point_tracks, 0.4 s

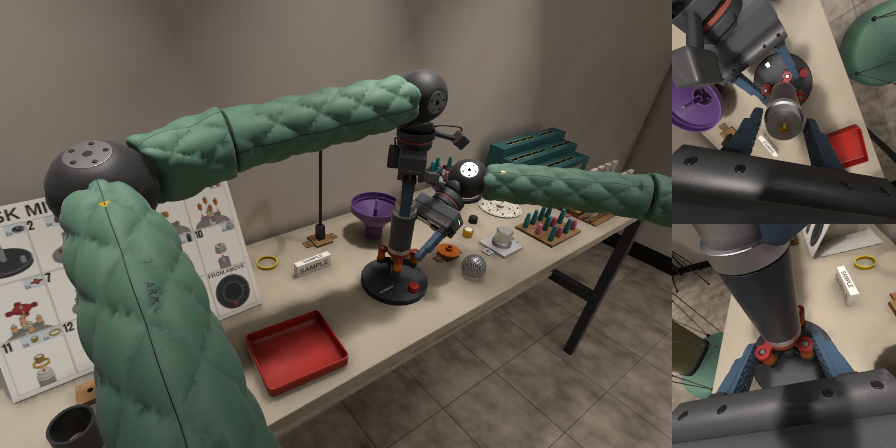R 155 49 860, -68 72 -12, -60 -45 66, 66. L 138 -42 784, -4 85 53, -17 52 -84, 52. Camera 587, 4 -84 -54
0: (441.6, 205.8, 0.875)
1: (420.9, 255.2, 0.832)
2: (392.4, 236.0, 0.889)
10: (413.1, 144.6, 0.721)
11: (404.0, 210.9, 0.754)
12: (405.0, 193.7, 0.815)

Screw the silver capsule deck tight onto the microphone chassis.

0: (441.5, 206.0, 0.875)
1: (419.3, 254.4, 0.835)
2: (393.9, 237.4, 0.885)
10: (413.2, 144.5, 0.721)
11: (419.3, 209.0, 0.762)
12: (391.3, 195.1, 0.807)
